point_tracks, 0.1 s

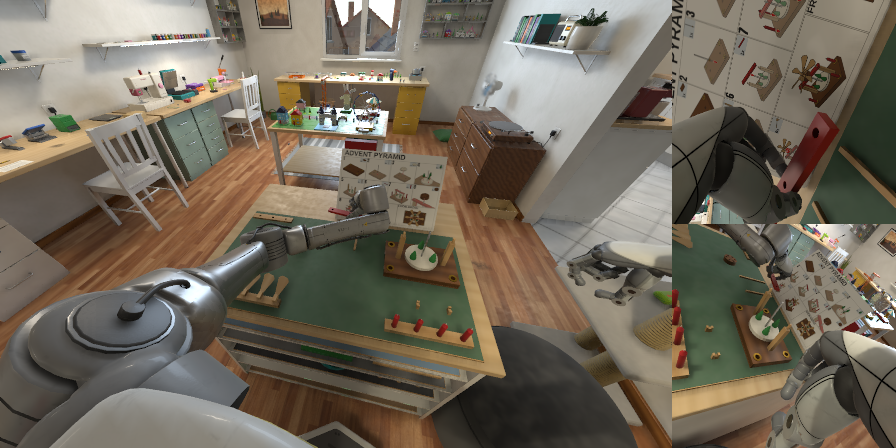R 523 134 463, 0 75 66, -51 -57 65, 6, tips 17 35 123, 18 67 124, 7 47 80, -11 44 71. L 58 -39 886, -52 46 72, -36 64 -68, 8, tips 16 -35 134, 17 -69 135, 7 -48 68, -11 -47 60. Base. Camera 648, 0 -75 -66
0: (640.2, 248.7, 0.384)
1: (596.1, 292.8, 0.454)
2: (580.2, 283.2, 0.471)
3: (0.017, 0.035, 0.123)
4: (0.018, 0.067, 0.124)
5: (0.007, 0.047, 0.080)
6: (-0.011, 0.044, 0.071)
10: (368.9, 196.4, 0.800)
11: (348.6, 215.2, 0.877)
12: (350.9, 210.9, 0.895)
13: (0.016, -0.035, 0.134)
14: (0.017, -0.069, 0.135)
15: (0.007, -0.048, 0.068)
16: (-0.011, -0.047, 0.060)
base: (0.000, 0.000, 0.000)

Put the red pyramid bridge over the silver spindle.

0: (640.1, 248.6, 0.383)
1: (595.9, 292.8, 0.454)
2: (580.3, 283.3, 0.471)
4: (0.018, 0.066, 0.124)
10: (371.3, 193.4, 0.763)
11: (351.8, 210.1, 0.854)
12: (354.6, 207.4, 0.866)
13: (0.018, -0.053, 0.128)
14: (0.020, -0.051, 0.129)
